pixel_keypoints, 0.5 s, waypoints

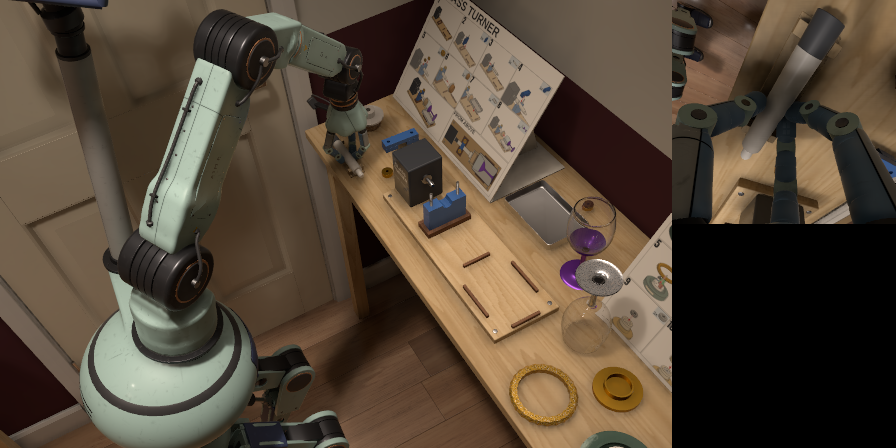R 35 -161 1556, 12 64 76, 90 -39 19, 13, tips 0 -25 147, 7 6 147, -6 6 147. Base. Camera 1101, -13 -64 -75

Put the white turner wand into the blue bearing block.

R509323467512385472520380470t500512495i489492493m511491493
